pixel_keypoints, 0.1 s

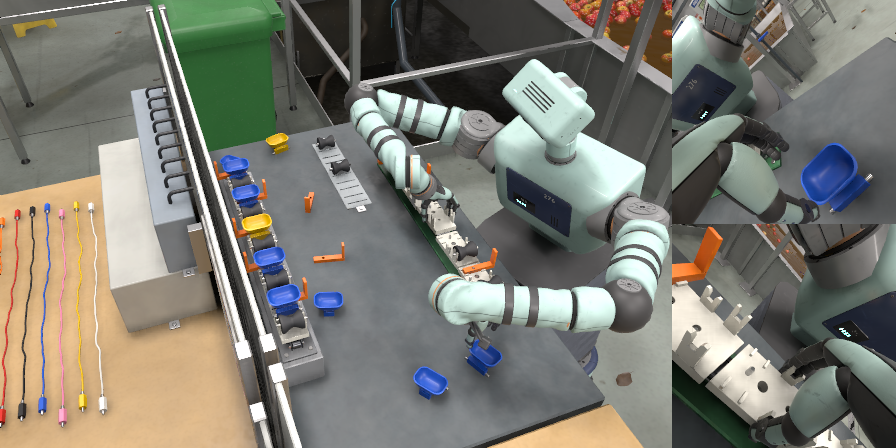R 257 -22 1496, 3 73 68, 94 -24 22, 50, tips 13 6 105, 18 68 105, 4 69 105. L 295 223 1191, 2 74 68, -76 46 -47, 57, tips 13 -4 104, 18 -74 105, 3 -74 105. Base. Camera 1904, -2 -73 -68

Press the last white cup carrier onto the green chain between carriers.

R604432502590491503609483501t502538490i499474494m500487497 L653606500632677501654650499t500500500i500500500m500500500 B500500500
